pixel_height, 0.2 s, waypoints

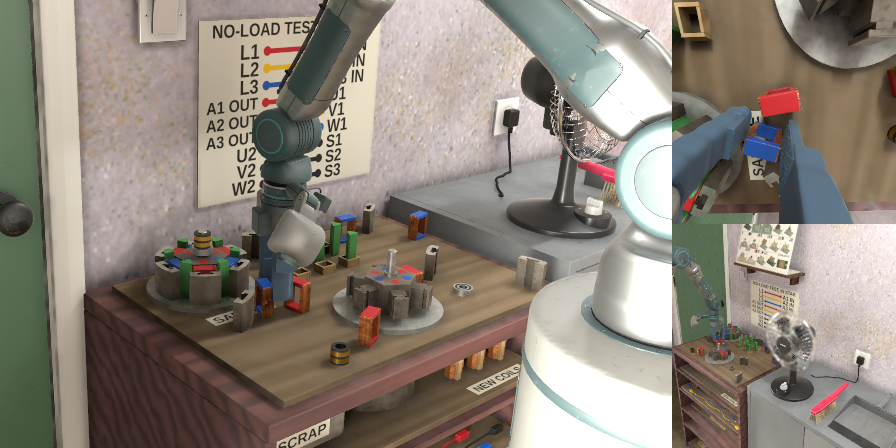R -51 550 1222, 0 100 1, 41 0 -91, 37. Camera 604, 2 34 94, 100 -6 0

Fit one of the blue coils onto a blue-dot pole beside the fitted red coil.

R281287059500499501490
